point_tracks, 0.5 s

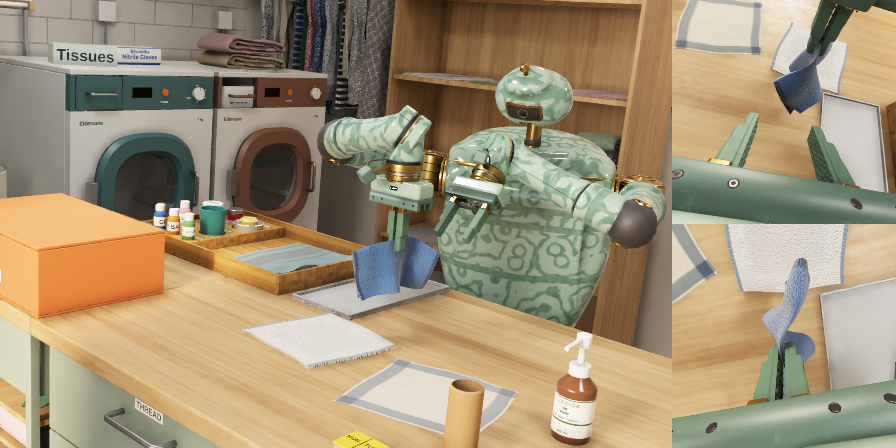R 112 37 1569, -7 97 22, -74 -20 64, 5. L 229 17 1653, -53 77 -36, -74 -21 64, 55. Base. Camera 545, 8 -97 -22
0: (401.6, 178.8, 1.543)
1: (400.9, 244.3, 1.561)
2: (390.4, 241.4, 1.577)
10: (481.8, 185.5, 1.696)
11: (437.1, 227.9, 1.677)
12: (469.2, 236.2, 1.628)
base: (0.000, 0.000, 0.000)

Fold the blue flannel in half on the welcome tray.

0: (401.5, 178.7, 1.543)
1: (400.9, 244.3, 1.561)
2: (390.4, 241.4, 1.577)
